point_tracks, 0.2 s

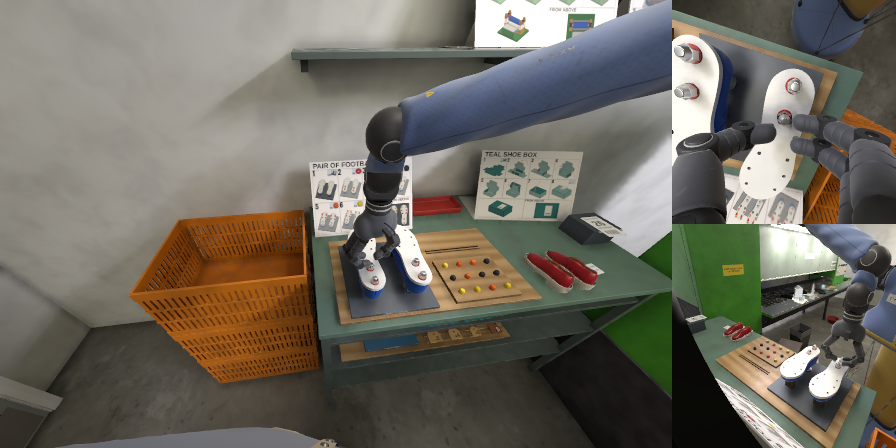R 98 100 635, 0 77 64, -94 22 -26, 17, tips 0 -21 159, 15 19 160, -15 19 160. Base. Camera 639, 0 -77 -64
0: (374.2, 226.3, 0.559)
1: (375.3, 256.7, 0.640)
2: (363.6, 260.2, 0.630)
3: (0.000, -0.021, 0.159)
4: (0.015, 0.019, 0.160)
5: (-0.015, 0.019, 0.160)
base: (0.000, 0.000, 0.000)

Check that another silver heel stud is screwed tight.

0: (374.8, 226.2, 0.559)
1: (376.3, 257.6, 0.638)
2: (363.7, 259.1, 0.634)
3: (0.000, -0.020, 0.158)
4: (0.015, 0.019, 0.161)
5: (-0.015, 0.018, 0.160)
